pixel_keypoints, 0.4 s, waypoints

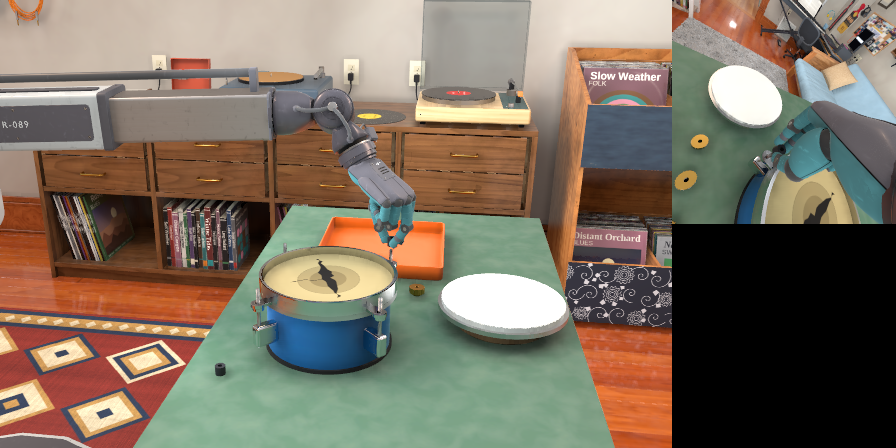R 93 22 1198, -1 94 35, 80 22 -56, 8, tips 16 36 122, 23 60 122, 6 58 123, -8 28 66, -17 31 57. Base. Camera 592, 0 -94 -35

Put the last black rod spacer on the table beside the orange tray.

R538396528531494525540498529t500508498i500497499m499494498r500501498l500500500 B500500500
